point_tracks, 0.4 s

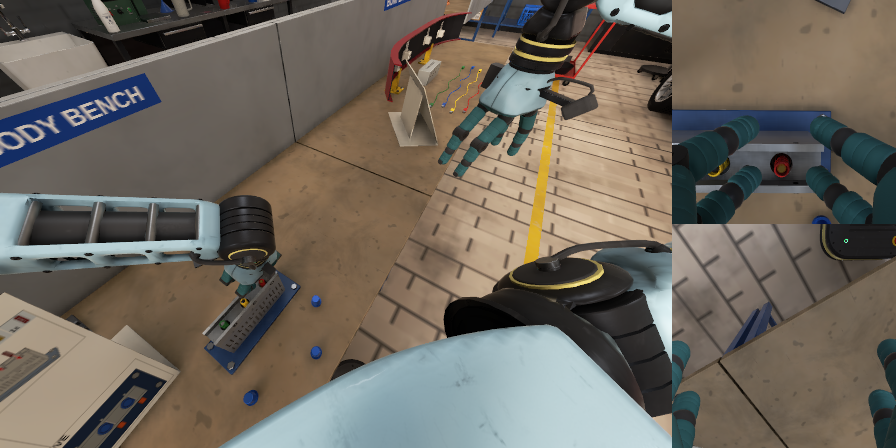R 258 -127 401, 0 61 79, -90 35 -27, 112, tips 19 -66 131, 19 66 131, -19 66 131, -19 -66 131. L -175 100 472, -28 42 86, 55 -67 51, 31, tips 19 24 131, 19 -23 131, -19 -23 131, -19 23 131. Base. Camera 569, 0 -61 -79
0: (524.0, 76.2, 0.306)
1: (504.6, 142.6, 0.419)
2: (451.6, 162.1, 0.383)
3: (0.019, -0.066, 0.131)
4: (0.019, 0.066, 0.131)
5: (-0.019, 0.066, 0.131)
6: (-0.019, -0.066, 0.131)
10: (249.6, 253.1, 0.369)
11: (260.8, 261.5, 0.485)
12: (243.1, 280.0, 0.459)
13: (0.019, 0.024, 0.131)
14: (0.019, -0.023, 0.131)
15: (-0.019, -0.023, 0.131)
16: (-0.019, 0.023, 0.131)
base: (0.000, 0.000, 0.000)

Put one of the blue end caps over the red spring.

0: (524.6, 76.5, 0.306)
1: (504.9, 142.7, 0.419)
2: (452.0, 162.3, 0.384)
10: (300.9, 256.0, 0.356)
11: (300.0, 263.6, 0.473)
12: (283.5, 283.5, 0.447)
14: (0.019, -0.024, 0.131)
15: (-0.019, -0.024, 0.131)
16: (-0.019, 0.024, 0.131)
